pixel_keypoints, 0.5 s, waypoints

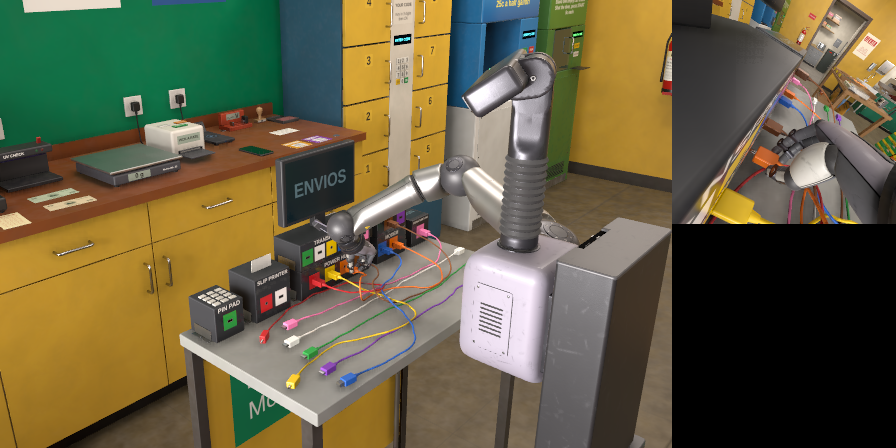R 50 112 1697, -18 78 61, 78 -26 57, 10, tips 12 27 105, 20 52 106, 5 48 105, -9 36 47. Base. Camera 1617, -1 -93 -36

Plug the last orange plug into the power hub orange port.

R526512500512564505518561501t502519493i499488496m500493497r500500500 B500500500
